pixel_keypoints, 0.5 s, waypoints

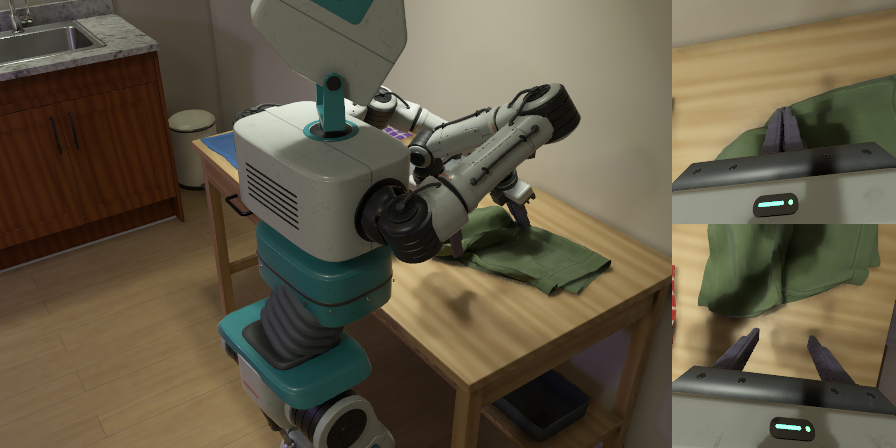R 244 38 1566, 24 74 63, 54 43 -72, 90. L 485 -7 1781, 44 59 68, 54 43 -72, 4. Base. Camera 1771, -2 -85 -53

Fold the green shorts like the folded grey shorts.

R597464500 L671450498693501490675485507 B500500500
